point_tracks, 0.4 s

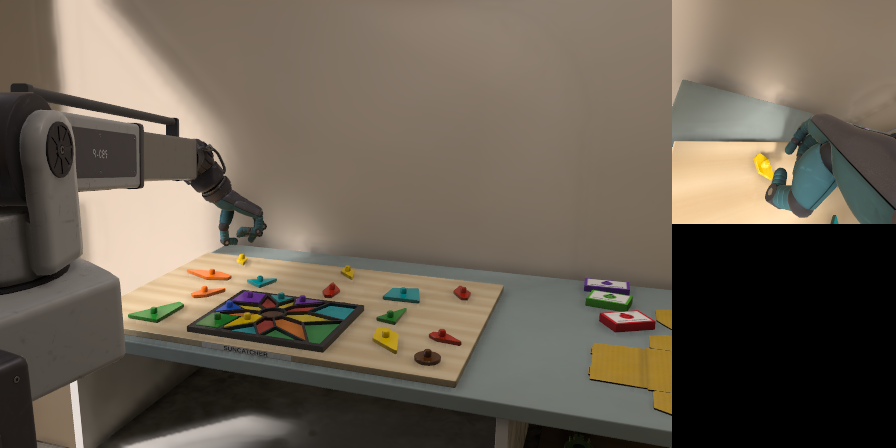R -203 48 1619, 0 97 23, 87 -12 49, 8, tips 18 28 104, 18 67 105, 6 36 86, -8 31 78, -18 32 70. Base. Camera 489, 0 -97 -24
0: (240.6, 190.9, 1.591)
1: (236.5, 245.6, 1.612)
2: (248.3, 243.9, 1.626)
3: (0.018, 0.028, 0.104)
4: (0.018, 0.067, 0.105)
5: (0.006, 0.036, 0.086)
6: (-0.008, 0.031, 0.078)
7: (-0.018, 0.032, 0.070)
base: (0.000, 0.000, 0.000)

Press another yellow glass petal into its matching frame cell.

0: (241.2, 197.4, 1.601)
1: (237.0, 251.5, 1.623)
2: (248.9, 249.7, 1.637)
3: (0.017, 0.028, 0.105)
4: (0.018, 0.067, 0.104)
6: (-0.009, 0.031, 0.078)
